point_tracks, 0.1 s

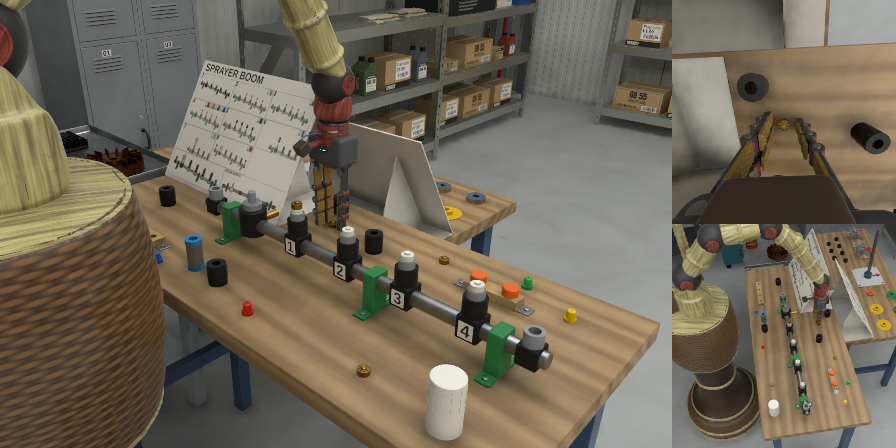R -7 -15 1263, 0 90 43, 72 30 -63, 35. Base. Camera 558, 0 -90 -43
0: (331.7, 160.8, 1.212)
1: (322.1, 212.0, 1.281)
2: (341.2, 219.9, 1.246)
base: (0.000, 0.000, 0.000)

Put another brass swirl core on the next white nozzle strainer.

0: (331.7, 160.7, 1.212)
1: (327.9, 214.4, 1.270)
2: (335.2, 217.4, 1.257)
